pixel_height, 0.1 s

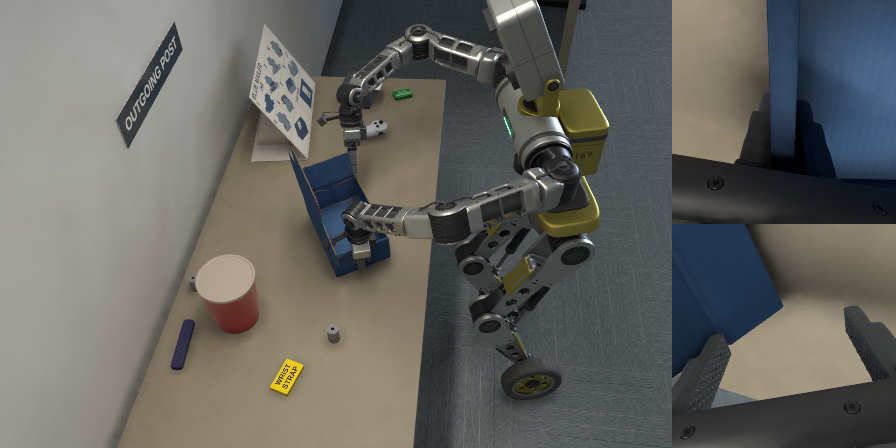R -66 1370 1504, -3 93 -36, -7 36 93, 90. L -53 1466 1200, 0 100 8, -12 -8 99, 14. Base. Camera 1501, -6 73 68, 100 8 0

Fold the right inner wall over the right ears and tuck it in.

R351173124499497494506 L361260029491505501486 B500500500
